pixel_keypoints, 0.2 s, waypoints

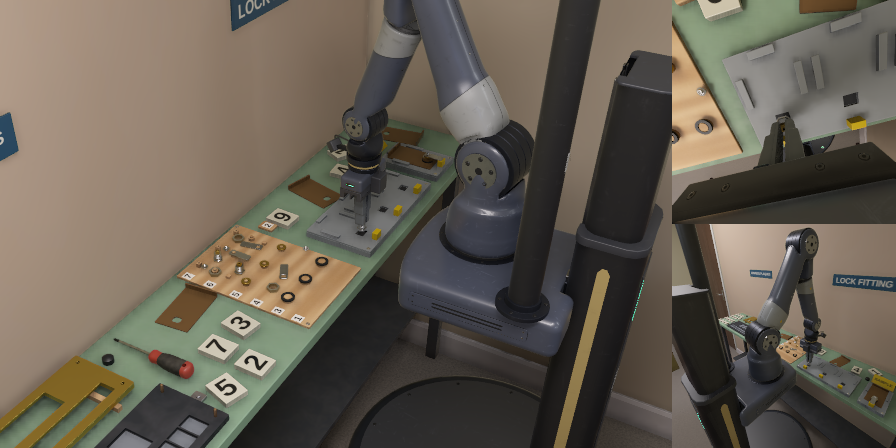R 54 -14 1720, -1 83 56, 48 -49 73, 7. Base. Camera 1008, 2 -82 -57

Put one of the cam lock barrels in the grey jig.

R527414500523493502527486499 B500500500
